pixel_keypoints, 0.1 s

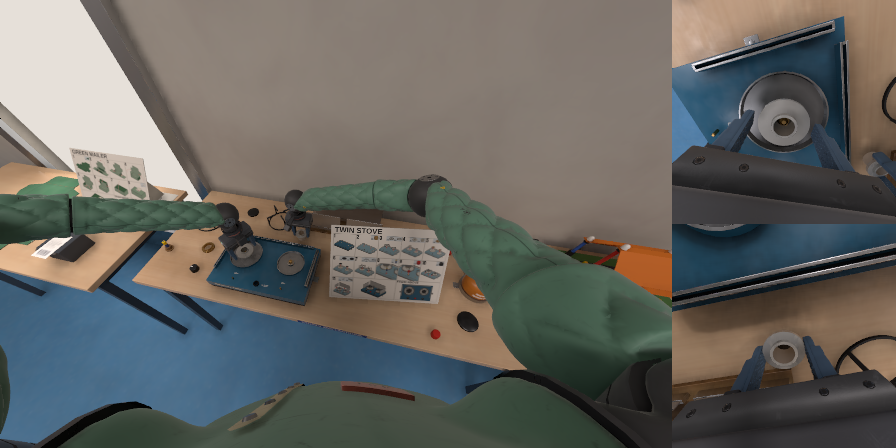R -160 44 1044, 0 66 75, -98 -14 11, 52. L -377 106 922, 0 65 76, 64 -58 49, 80. Base. Head -4 49. Camera 858, 0 -65 -76

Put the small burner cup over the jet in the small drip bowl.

R460479464469508468457506467 L395504480416521483395544482 B500500500
